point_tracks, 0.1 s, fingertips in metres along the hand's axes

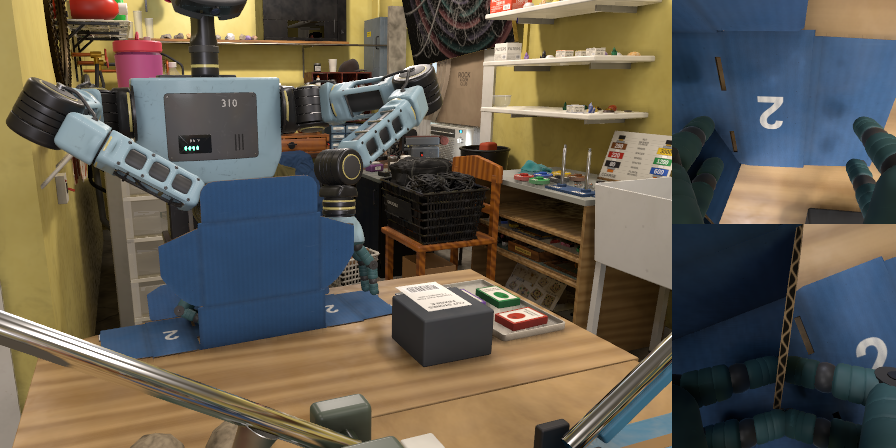R -208 187 970, 2 98 -17, -100 1 -2, 0, tips 19 -7 106, 19 5 106, -19 5 101, -19 -4 101. L 8 118 1048, 1 100 8, 93 -4 38, 104, tips 19 60 132, 19 -60 131, -19 -58 132, -19 60 131. Base. Camera 1290, -1 -97 -24
0: (212.9, 262.8, 0.990)
1: (217.6, 333.6, 0.970)
2: (205.6, 333.8, 0.970)
3 thumb: (0.019, -0.007, 0.106)
4 index: (0.019, 0.005, 0.106)
5 middle: (-0.019, 0.005, 0.101)
6 ring: (-0.019, -0.004, 0.101)
10: (338.3, 222.2, 1.038)
11: (369.8, 284.9, 1.071)
12: (307.2, 290.8, 1.024)
13 thumb: (0.019, 0.060, 0.132)
14 index: (0.019, -0.060, 0.131)
15 middle: (-0.019, -0.058, 0.132)
16 ring: (-0.019, 0.060, 0.131)
base: (0.000, 0.000, 0.000)

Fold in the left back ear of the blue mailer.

0: (213.0, 268.3, 0.993)
1: (217.3, 339.1, 0.970)
2: (205.3, 339.3, 0.969)
3 thumb: (0.019, 0.004, 0.096)
4 index: (0.019, -0.011, 0.090)
5 middle: (-0.019, -0.010, 0.092)
6 ring: (-0.019, 0.010, 0.092)
10: (326.1, 227.0, 1.005)
11: (358.2, 292.2, 1.037)
12: (293.2, 297.7, 0.991)
13 thumb: (0.019, 0.058, 0.132)
14 index: (0.019, -0.058, 0.131)
15 middle: (-0.019, -0.058, 0.131)
16 ring: (-0.019, 0.058, 0.131)
